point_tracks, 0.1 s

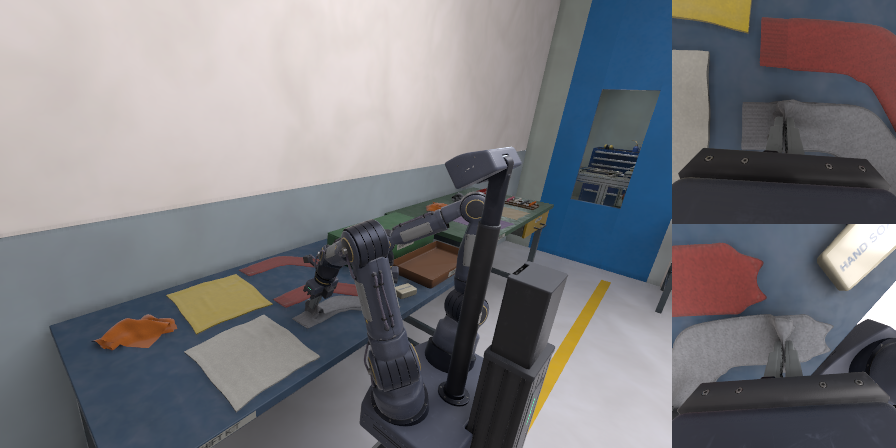R 162 269 1313, -6 94 33, 99 10 -11, 4. L -77 279 1233, -30 79 54, 71 -20 68, 4. Base. Camera 1523, 6 -94 -33
0: (382.0, 266.4, 1.273)
1: (375.5, 295.2, 1.314)
2: (382.0, 296.0, 1.311)
10: (322.4, 278.9, 1.169)
11: (315.3, 302.1, 1.241)
12: (310.3, 304.5, 1.225)
base: (0.000, 0.000, 0.000)

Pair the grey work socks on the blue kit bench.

0: (382.4, 270.1, 1.273)
1: (376.2, 298.8, 1.315)
2: (382.0, 299.5, 1.312)
10: (322.9, 283.0, 1.169)
11: (315.5, 306.1, 1.240)
12: (311.0, 308.3, 1.226)
